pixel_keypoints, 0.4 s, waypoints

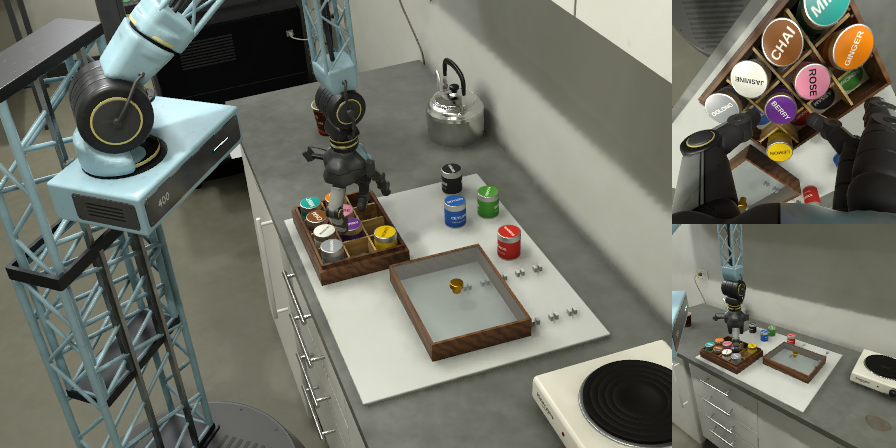R 36 -23 1953, 10 80 60, 49 -56 67, 63, tips 0 -44 176, 30 109 169, 0 42 178, -30 106 170. Base. Camera 1204, -10 -82 -57

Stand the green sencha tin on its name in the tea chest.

R573383510567468508585436510t500498500i500514489m500503500r500519487
